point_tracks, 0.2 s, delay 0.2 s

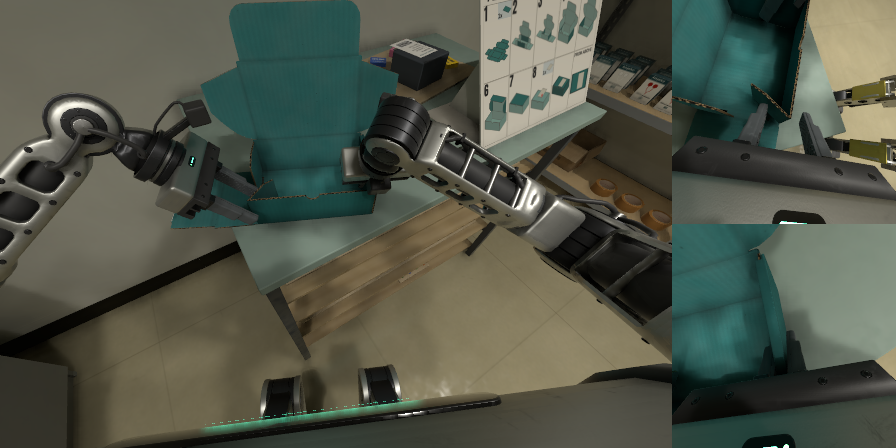R 59 -85 508, -6 11 99, 99 -9 7, 9. L -143 -34 429, 63 37 68, 11 83 -55, 46. Base. Head -6 54. Camera 388, 0 -59 -81
0: (378.5, 158.4, 0.389)
1: (357.5, 180.5, 0.507)
2: (372.0, 179.3, 0.509)
10: (171.9, 164.8, 0.347)
11: (247.3, 218.9, 0.410)
12: (250.3, 187.8, 0.447)
base: (0.000, 0.000, 0.000)
head: (-0.105, 0.943)

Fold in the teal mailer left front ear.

0: (378.2, 158.9, 0.390)
1: (359.7, 180.4, 0.508)
2: (369.9, 179.6, 0.510)
10: (113.1, 162.8, 0.323)
11: (201.2, 216.1, 0.400)
12: (208.7, 189.2, 0.420)
